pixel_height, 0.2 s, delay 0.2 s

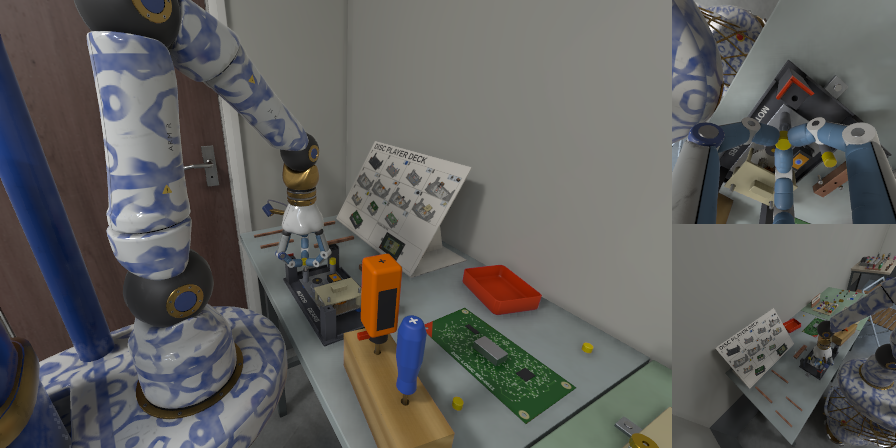R -71 371 619, -1 100 1, 83 0 55, 10, tips 0 -14 132, 11 6 132, -11 6 132. Base. Camera 437, 0 40 92, 100 0 0

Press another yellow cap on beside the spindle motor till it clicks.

R305268054500500502490t500504497i494497496m505496497 B500500500
